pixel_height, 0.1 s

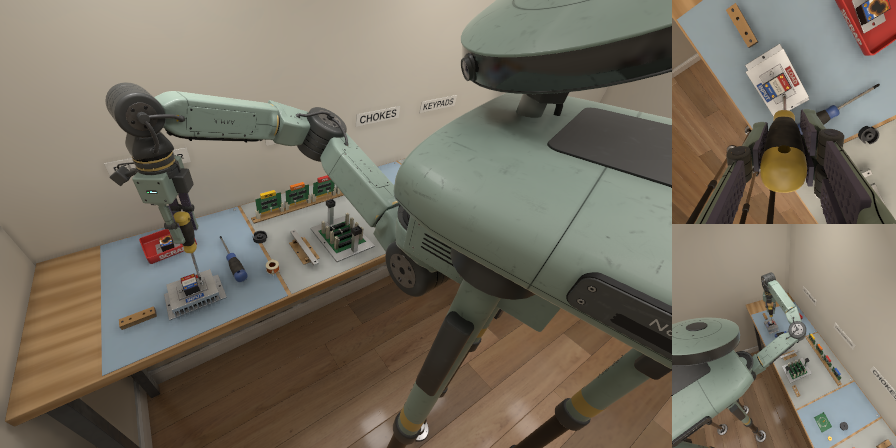R -308 425 486, 0 100 1, -1 -1 100, 30. Base. Camera 637, 2 64 77, 100 -3 0

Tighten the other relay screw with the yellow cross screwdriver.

R181228212501444499470
